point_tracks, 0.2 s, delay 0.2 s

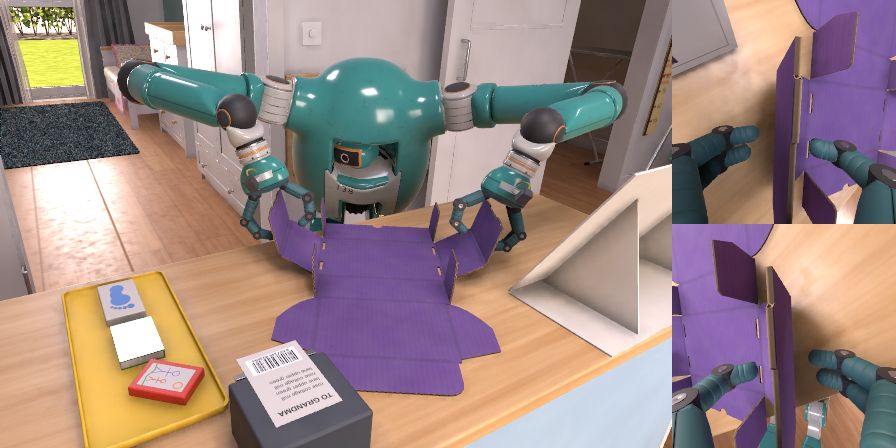R -91 16 950, 37 91 21, -92 33 19, 53, tips 0 -34 131, 12 31 131, -12 40 133. L 261 33 943, -44 87 24, -90 -42 -14, 52, tips 0 33 129, 12 -32 131, -12 -41 133. Base. Camera 1269, 3 -91 -42
0: (261.3, 172.5, 0.924)
1: (304.2, 225.2, 0.943)
2: (269.4, 237.7, 0.957)
3: (0.000, -0.034, 0.131)
4: (0.012, 0.031, 0.131)
5: (-0.012, 0.040, 0.133)
10: (507.7, 184.1, 0.914)
11: (457.6, 232.9, 0.938)
12: (490.8, 248.8, 0.948)
13: (0.000, 0.033, 0.129)
14: (0.012, -0.032, 0.131)
15: (-0.012, -0.041, 0.133)
base: (0.000, 0.000, 0.000)

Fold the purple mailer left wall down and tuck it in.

0: (245.4, 145.9, 0.915)
1: (287.9, 200.1, 0.934)
2: (255.0, 212.3, 0.947)
3: (0.000, -0.033, 0.131)
4: (0.012, 0.032, 0.131)
5: (-0.012, 0.032, 0.131)
10: (526.5, 158.2, 0.904)
11: (476.4, 208.8, 0.927)
12: (507.8, 224.1, 0.937)
15: (-0.012, -0.032, 0.131)
